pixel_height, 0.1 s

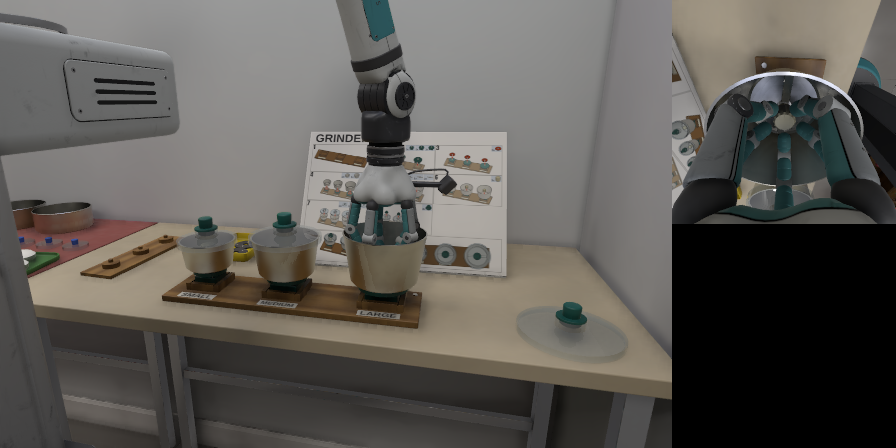R 77 244 685, 0 100 0, -91 0 -41, 34, tips 0 -25 147, 24 -7 147, 14 20 146, -14 20 147, -24 -7 147. Base. Camera 346, 0 27 96, 100 1 0

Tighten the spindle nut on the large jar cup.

R383253097500500500501t500500500i500500500m500500500r500499500l500500500 B500500500
